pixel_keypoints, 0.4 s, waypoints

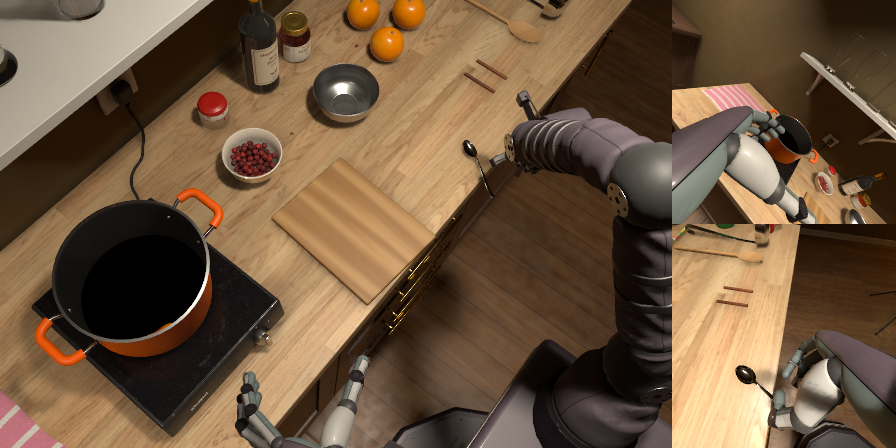R 327 -130 1356, -57 30 76, 70 -31 64, 7, tips 16 25 122, 16 59 123, 7 35 80, -9 32 70, -22 32 62. L -34 176 788, -9 -65 76, 98 -19 -5, 114, tips 15 24 137, 21 -109 141, 4 -109 141, -13 -110 136, -28 -111 118. Camera 1190, 3 -45 -89

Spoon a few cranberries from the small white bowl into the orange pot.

R710365498658406496667399499t500500500i500500499m500500500r500500500l500500500 L477859500
